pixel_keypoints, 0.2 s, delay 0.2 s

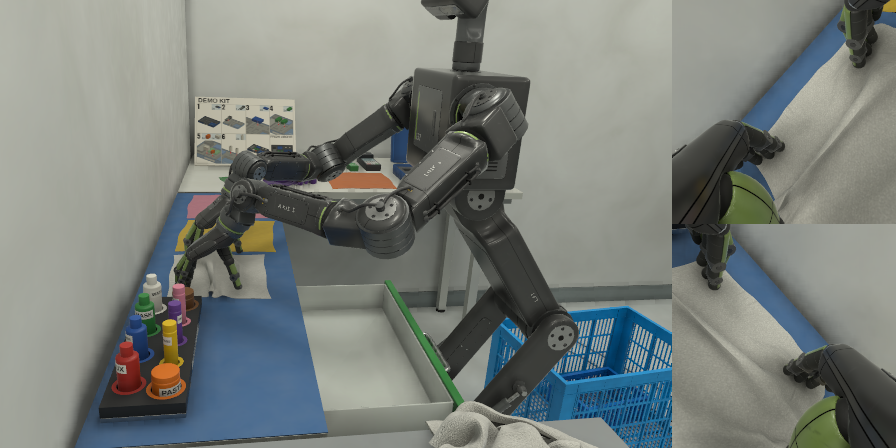R -289 70 1325, 3 94 35, -92 17 -37, 96, tips 15 -9 124, 21 103 125, 4 104 125, -13 104 122, -28 102 104. L -263 127 1160, 3 95 31, 100 -1 -8, 96, tips 15 9 124, 21 -102 125, 4 -103 125, -12 -103 122, -28 -101 104. Base. Camera 1321, 5 -95 -32

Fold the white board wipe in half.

R370472499400536499352549500t500500500i500499500m500505499r500500500l500500500 L364508498t500501500i500500500m500500500r500500500l501499500
